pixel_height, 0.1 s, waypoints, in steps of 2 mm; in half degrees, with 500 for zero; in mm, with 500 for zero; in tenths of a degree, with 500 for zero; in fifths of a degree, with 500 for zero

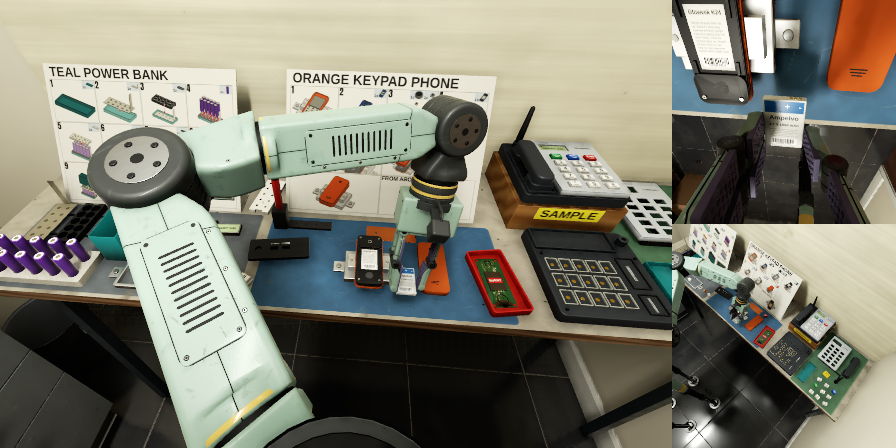R 119 446 320, -12 95 -30, 99 10 -8, 33. Base. Head 4 45. Camera 1320, 0 71 70, 100 0 0

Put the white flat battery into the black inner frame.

R396264439500500500492 B500500500 E497499
